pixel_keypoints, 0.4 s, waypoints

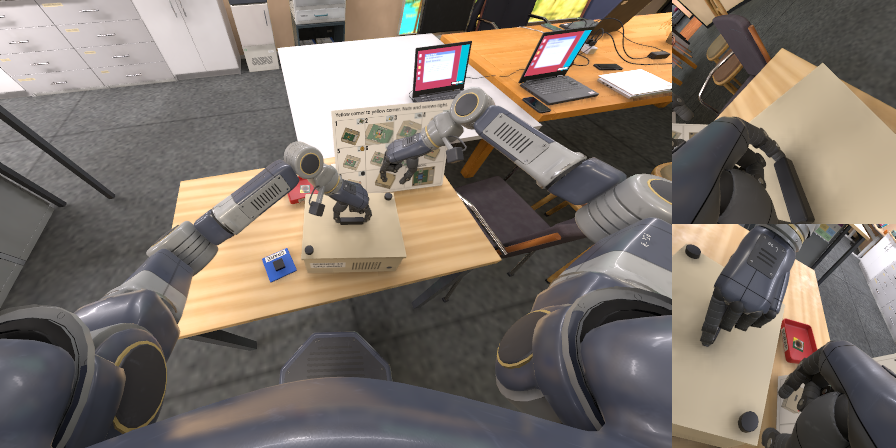R 164 -127 634, 0 54 84, -98 -16 10, 19, tips 15 23 124, 15 71 126, 6 43 74, -10 40 66, -22 39 60. L 46 -14 639, 0 53 85, -100 2 -1, 42, tips 15 -8 124, 15 -85 126, 7 -45 63, -10 -43 56, -22 -42 51. Base. Head -2 57. Camera 672, 0 -54 -84

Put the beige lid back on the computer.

R567379499561433500551431499t500500500i500499500m500501500r500500500l500500500 L518451505507492504523492504t502473496i502527496m500500500r500501500l500500500 B500500500 E500500
